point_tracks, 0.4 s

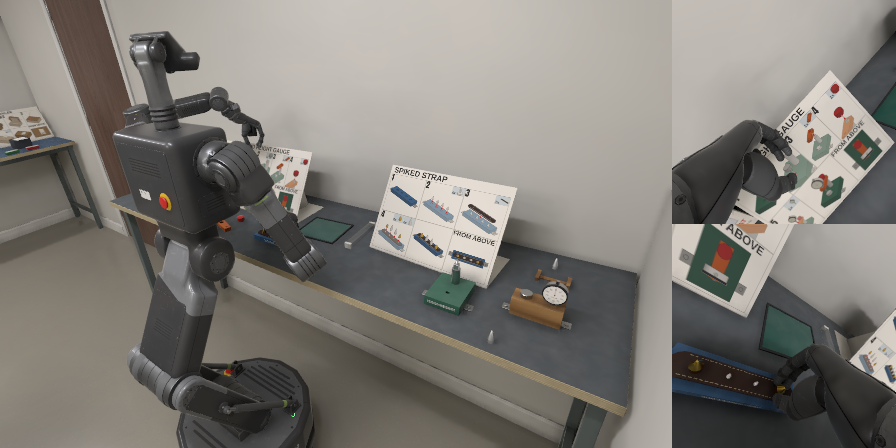R -180 46 1388, 7 88 46, 78 -33 53, 10, tips 14 33 124, 24 57 125, 6 59 126, -10 43 56, -22 41 51. L -337 -329 1565, 7 89 46, -78 33 -53, 25, tips 15 -27 124, 24 -67 126, 6 -66 125, -10 -40 66, -21 -39 60. Base. Camera 699, -7 -89 -45
0: (281.5, 205.9, 1.333)
1: (282.4, 237.0, 1.380)
2: (289.3, 234.2, 1.396)
3: (0.014, 0.033, 0.124)
4: (0.024, 0.057, 0.125)
5: (0.006, 0.059, 0.126)
6: (-0.010, 0.043, 0.056)
7: (-0.022, 0.041, 0.051)
10: (248.3, 113.8, 1.510)
11: (248.5, 144.6, 1.553)
12: (258.2, 142.2, 1.577)
13: (0.015, -0.027, 0.124)
14: (0.024, -0.067, 0.126)
15: (0.006, -0.066, 0.125)
16: (-0.010, -0.040, 0.066)
17: (-0.021, -0.039, 0.060)
base: (0.000, 0.000, 0.000)

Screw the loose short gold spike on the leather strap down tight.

0: (281.3, 205.4, 1.332)
1: (281.8, 237.7, 1.372)
2: (289.5, 232.5, 1.403)
3: (0.015, 0.027, 0.124)
4: (0.024, 0.064, 0.125)
5: (0.006, 0.066, 0.126)
6: (-0.010, 0.042, 0.060)
7: (-0.022, 0.040, 0.054)
10: (248.4, 113.8, 1.510)
11: (248.6, 144.6, 1.554)
12: (258.2, 142.2, 1.577)
